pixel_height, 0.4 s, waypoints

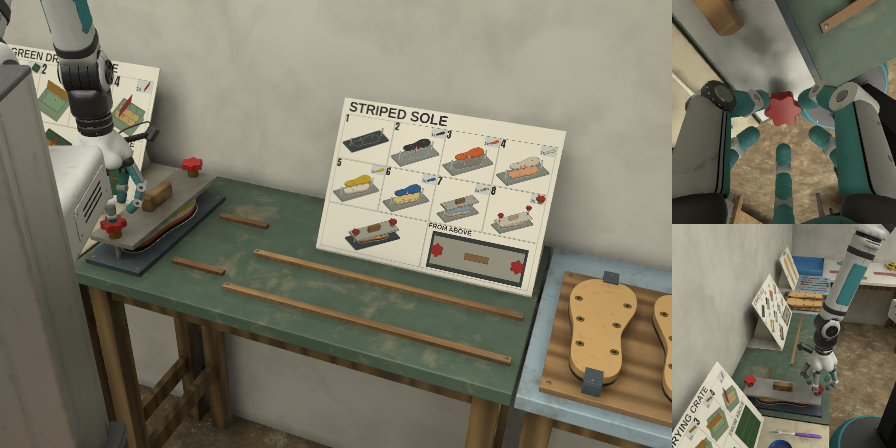R -402 639 1105, 0 100 0, -28 0 -96, 56, tips 0 -36 146, 34 -11 146, 21 29 146, -22 29 147, -34 -11 146. Base. Camera 767, 1 52 85, 100 -1 0

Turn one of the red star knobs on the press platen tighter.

R112219098500501501501t500499499i500500500m500499500r500500500l499500500 B500500500
